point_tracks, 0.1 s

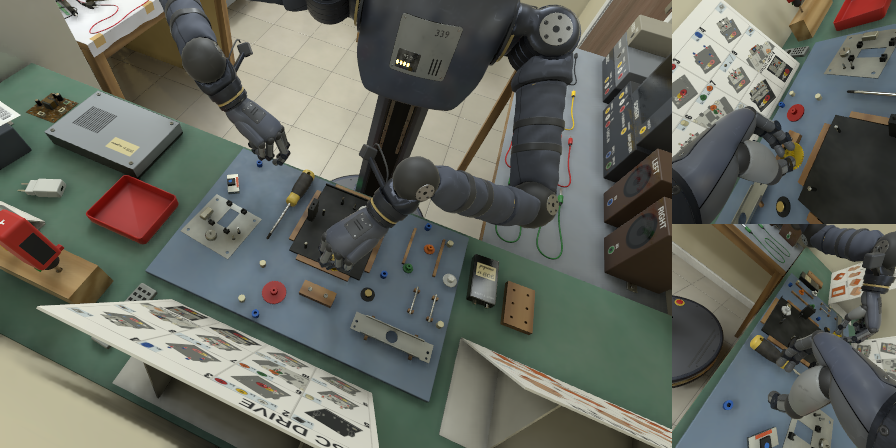R -151 -155 794, -10 53 84, 91 39 -13, 35, tips 15 21 124, 23 72 125, 6 72 125, -10 40 66, -22 39 60. L 1 64 697, -15 56 82, 85 -35 40, 5, tips 15 -37 124, 24 -57 125, 6 -57 125, -10 -42 58, -22 -41 53. Camera 708, 10 -53 -84
0: (262.8, 109.0, 0.693)
1: (255.3, 148.0, 0.797)
2: (277.6, 157.0, 0.790)
3: (0.015, 0.021, 0.124)
4: (0.023, 0.072, 0.125)
5: (0.006, 0.072, 0.125)
6: (-0.010, 0.040, 0.066)
7: (-0.022, 0.039, 0.060)
10: (346.6, 221.0, 0.599)
11: (340.8, 253.5, 0.702)
12: (330.0, 258.5, 0.692)
13: (0.015, -0.037, 0.124)
14: (0.024, -0.057, 0.125)
15: (0.006, -0.057, 0.125)
16: (-0.010, -0.042, 0.058)
17: (-0.022, -0.041, 0.053)

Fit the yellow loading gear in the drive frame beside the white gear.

0: (262.8, 109.0, 0.693)
1: (255.3, 148.1, 0.797)
2: (277.5, 157.1, 0.790)
6: (-0.010, 0.040, 0.065)
10: (354.7, 197.8, 0.628)
11: (347.1, 232.4, 0.731)
12: (338.6, 235.6, 0.723)
13: (0.016, -0.044, 0.122)
14: (0.023, -0.054, 0.124)
15: (0.006, -0.054, 0.123)
16: (-0.010, -0.043, 0.056)
17: (-0.022, -0.041, 0.052)
